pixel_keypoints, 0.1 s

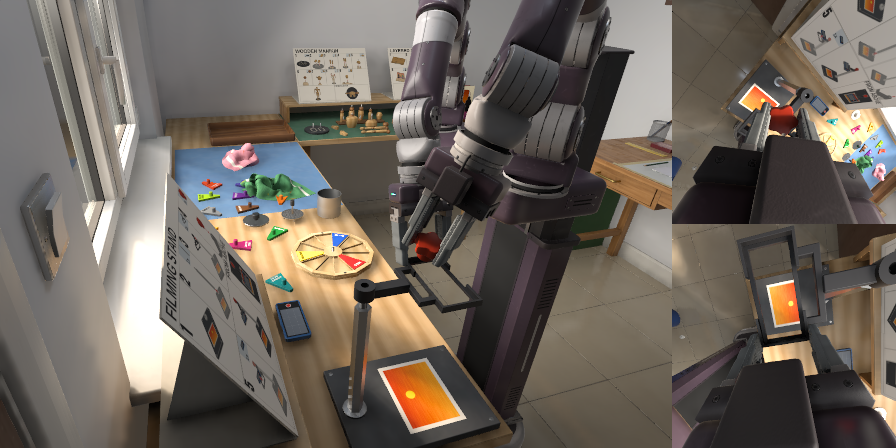R 148 51 749, 8 98 18, -95 12 -28, 68. L 121 29 580, -36 83 43, -74 -54 41, 38. Base. Camera 688, 4 -88 -48

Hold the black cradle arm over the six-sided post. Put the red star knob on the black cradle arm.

R582443504605542501564551505 L635411500575516497605546504
